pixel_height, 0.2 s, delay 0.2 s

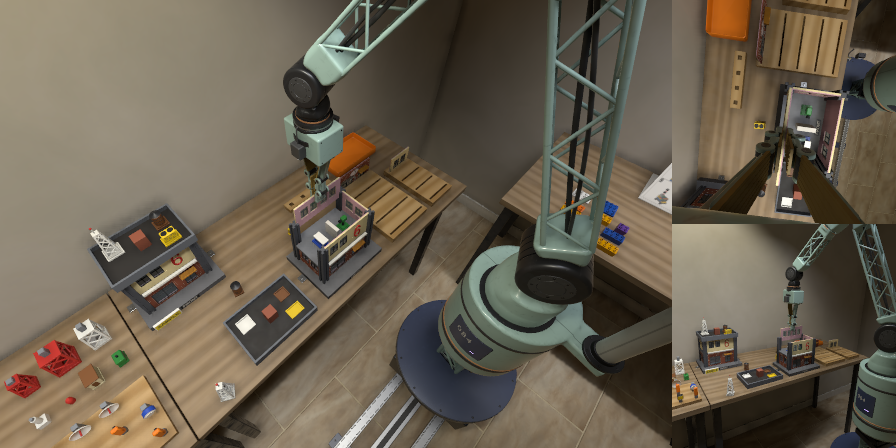R -47 697 625, 0 100 0, 70 0 -71, 5. Base. Camera 930, 1 80 60, 100 -1 0

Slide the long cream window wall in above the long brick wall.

R317203187500500500495 B500500500
